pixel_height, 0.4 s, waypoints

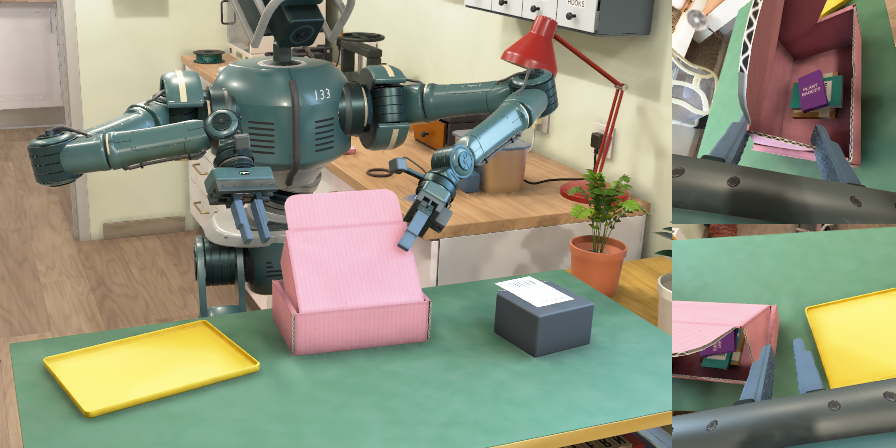R -124 530 1499, 31 69 -66, -86 -10 -51, 22. L 120 569 1539, -47 58 -67, -19 67 72, 63. Base. Camera 697, 1 32 95, 100 -2 0

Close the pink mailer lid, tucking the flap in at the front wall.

R264207224519450532500 L399250128500500499498
